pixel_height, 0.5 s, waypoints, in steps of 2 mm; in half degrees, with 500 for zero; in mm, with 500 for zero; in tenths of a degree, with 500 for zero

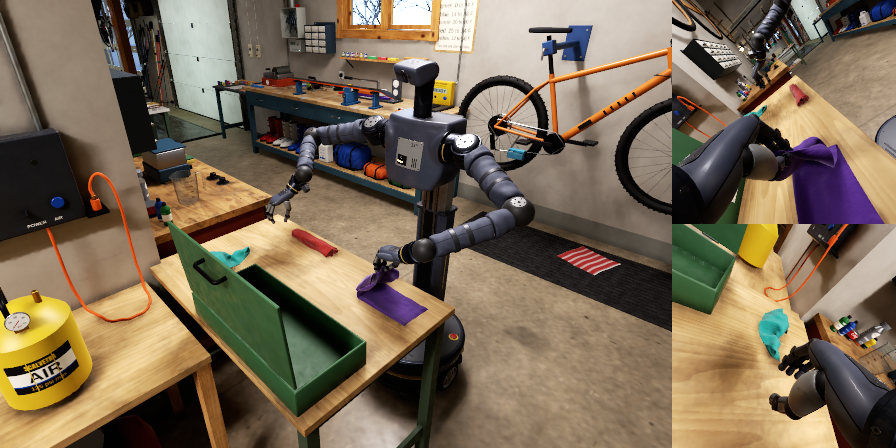R -262 782 1545, -10 99 -4, -93 -11 -35, 37, tips 15 21 124, 21 73 125, 4 73 125, -13 73 122, -27 76 109. L 153 796 1174, -21 95 23, 64 32 -70, 0, tips 15 -47 122, 22 -56 126, 4 -53 125, -13 -49 122, -28 -51 109. Base. Camera 926, -1 46 89, 100 2 0

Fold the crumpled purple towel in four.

R278219072500500500501t500501500i500500500m500500500r500500500l500499500 L395279054508500508500t504478489i498519492m501506497r500500500l500500500 B500500500
